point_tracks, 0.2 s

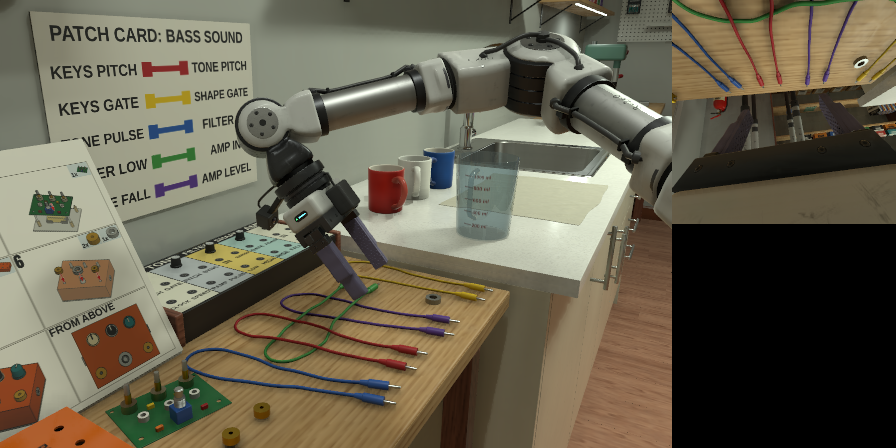R 39 61 699, 59 81 5, 31 -28 91, 93. Base. Camera 342, 0 -95 -30
0: (310.2, 194.7, 0.693)
1: (353.6, 288.7, 0.648)
2: (376.8, 256.3, 0.750)
base: (0.000, 0.000, 0.000)

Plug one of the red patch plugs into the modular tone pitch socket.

0: (304.3, 226.3, 0.709)
1: (358.1, 308.1, 0.677)
2: (372.9, 285.4, 0.743)
